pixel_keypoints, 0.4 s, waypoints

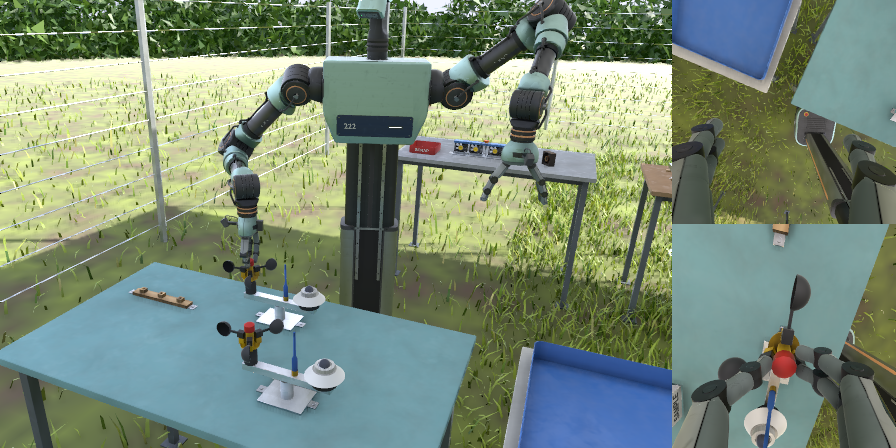R -262 110 1641, -2 93 36, 15 -36 92, 24, tips 0 -21 145, 12 20 146, -12 20 146. L 459 -70 1398, -2 93 36, -100 -4 5, 126, tips 0 75 145, 12 -74 147, -12 -74 147. Base. Camera 885, 2 -93 -36

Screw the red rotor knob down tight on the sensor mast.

R412498500413556502413549497t500501500i500494500m500497500 L682390500 B500500500
